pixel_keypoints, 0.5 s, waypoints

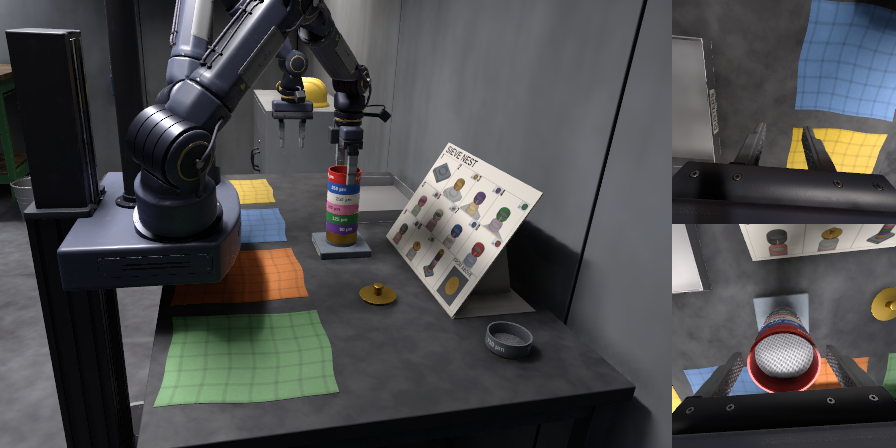R 23 -123 1261, -5 93 37, 23 37 -90, 102. L -128 -233 1489, -5 93 36, -97 4 -23, 44. Base. Camera 552, 5 -93 -37

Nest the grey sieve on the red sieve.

R514321477505388478517407476 L456316500 B500500500
